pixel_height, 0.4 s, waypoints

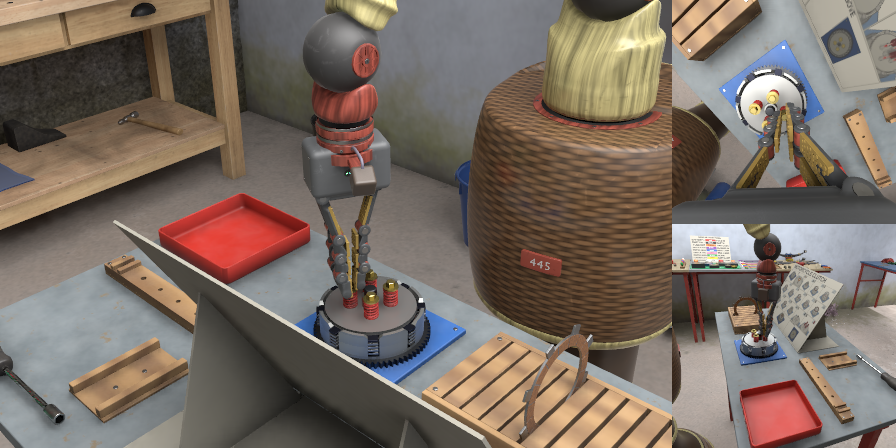R 0 525 814, 1 100 0, -97 1 -26, 6. Camera 620, -2 49 87, 100 3 0

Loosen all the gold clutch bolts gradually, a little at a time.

R351281082499426498494
